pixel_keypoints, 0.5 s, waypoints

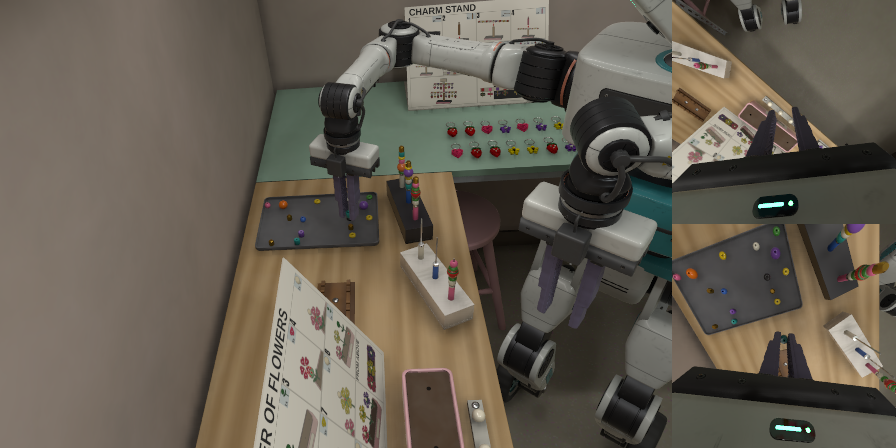R 27 -26 1140, 8 75 66, 89 24 -38, 13. L 290 108 699, 9 75 66, 75 38 -54, 30. Base. Camera 864, -9 -75 -66

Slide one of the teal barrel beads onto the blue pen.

R598416371591492378602496382 L741523500 B500500500
